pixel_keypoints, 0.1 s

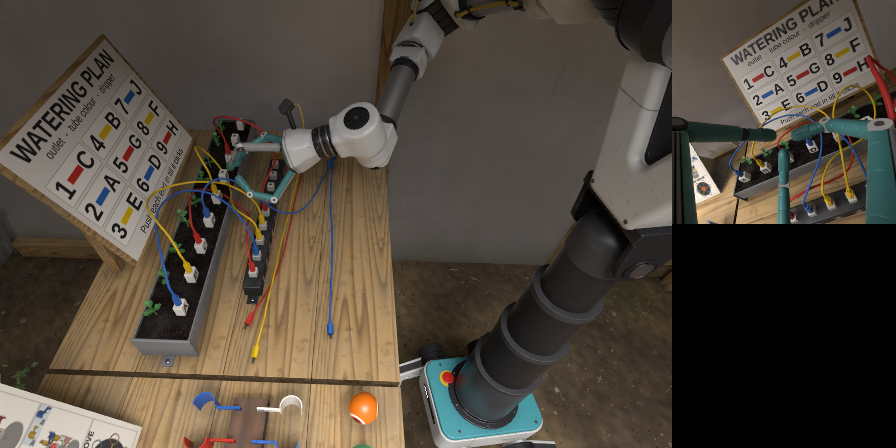R -224 -101 789, -94 23 26, 30 14 94, 22, tips 0 -18 167, 15 9 167, -15 9 167. Base. Camera 786, 1 -66 -76

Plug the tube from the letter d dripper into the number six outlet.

R475391515417429502428434511t500500500i500500500m500500500 B500500500
